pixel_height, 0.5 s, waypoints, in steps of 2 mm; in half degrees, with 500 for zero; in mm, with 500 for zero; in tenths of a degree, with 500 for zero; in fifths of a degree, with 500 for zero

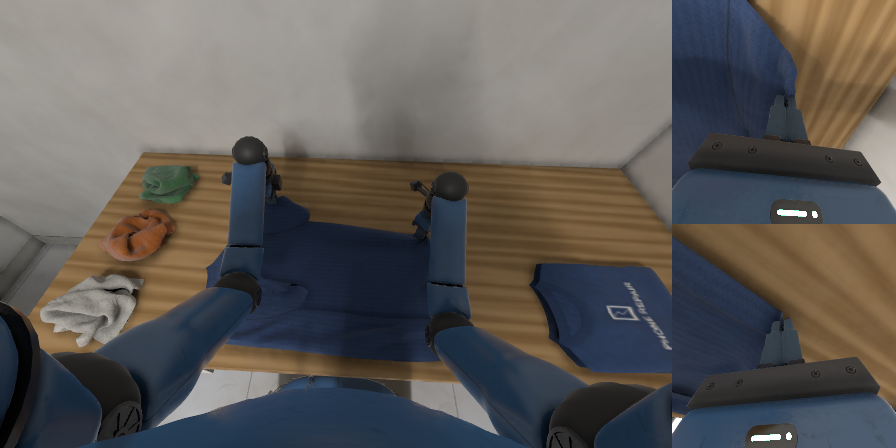R 259 679 453, 0 99 12, 77 -7 63, 4. L -197 634 549, 1 97 22, 6 -22 97, 4. Base. Head 3 54. Camera 1530, 0 81 58, 100 0 0

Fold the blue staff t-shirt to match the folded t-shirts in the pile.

R422234430506459494496 L267202461514500499499 B500500500 E500500
